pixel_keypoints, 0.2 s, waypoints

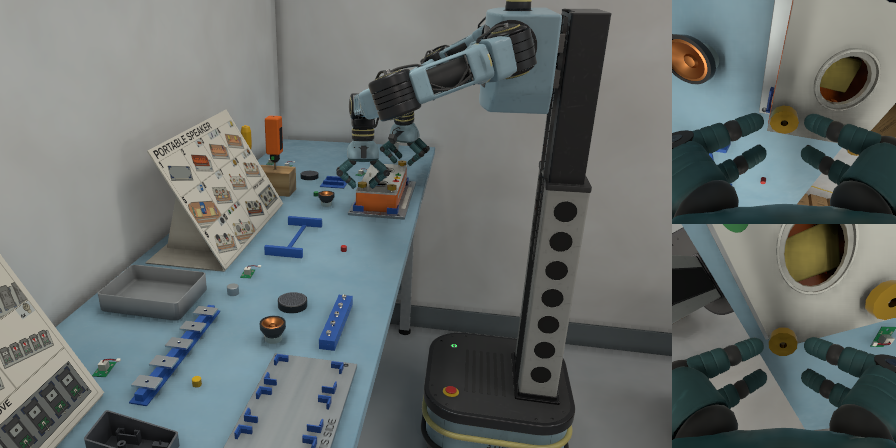R 210 -183 1813, 7 87 49, -86 -19 47, 35, tips 19 -25 110, 19 26 110, -19 25 110, -19 -25 110. L 71 -92 1596, 0 97 25, 100 0 0, 35, tips 19 25 110, 19 -26 110, -19 -25 110, -19 25 110. Base. Camera 597, -1 -92 -39

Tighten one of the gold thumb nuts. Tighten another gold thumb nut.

R566354501570408510555409493t500500500i500500500m500500500r500500500 L526381501538444514521451491t500500500i500499500m500500500r500500499 B500500500
